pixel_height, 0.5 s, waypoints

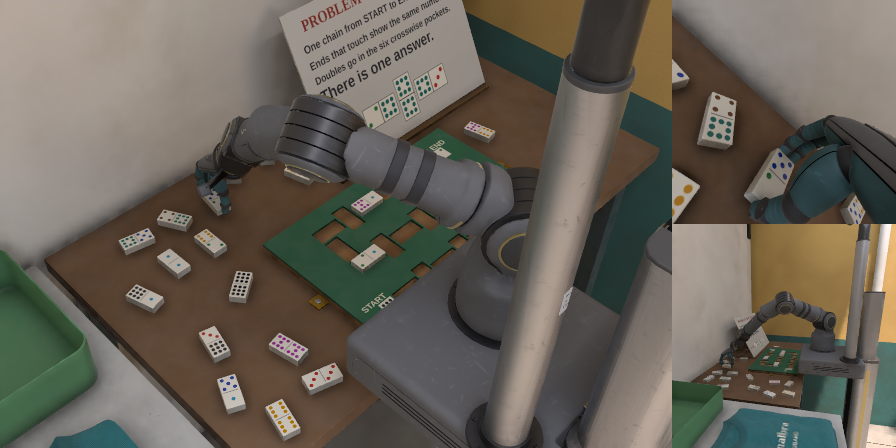R -207 990 1064, 0 100 0, -59 0 80, 49, tips 13 9 105, 18 70 105, 3 70 105. Base. Camera 1017, 0 70 71, 100 0 0

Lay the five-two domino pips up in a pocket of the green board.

R262173066500449500485t500516498i500490499m500494499 B500500500
